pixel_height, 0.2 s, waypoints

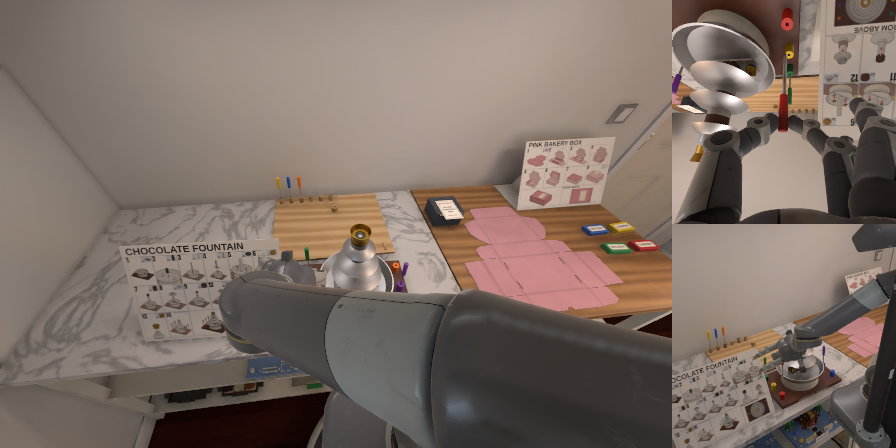R -88 517 344, 5 72 69, -100 0 7, 9, tips 0 -18 175, 30 94 176, 0 14 178, -30 95 177. Base. Camera 782, 0 71 70, 100 0 0

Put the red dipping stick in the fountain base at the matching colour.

R299275252500500500491t500507498i500501500m500489496r500501499
